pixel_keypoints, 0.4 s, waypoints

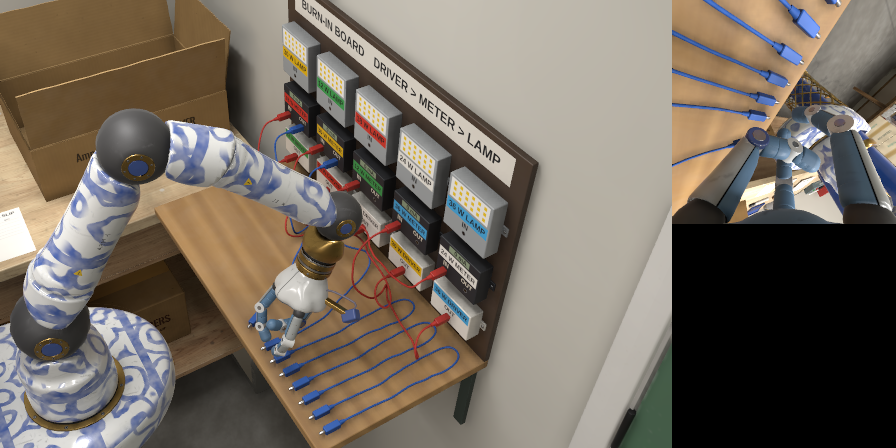R -96 192 1252, -39 81 42, -74 -1 -67, 28, tips 0 28 102, 17 9 146, -17 10 146. Base. Camera 1053, 2 -73 -68

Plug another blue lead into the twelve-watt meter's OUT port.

R479605531464685530441689530t500500499i500500500m500500500
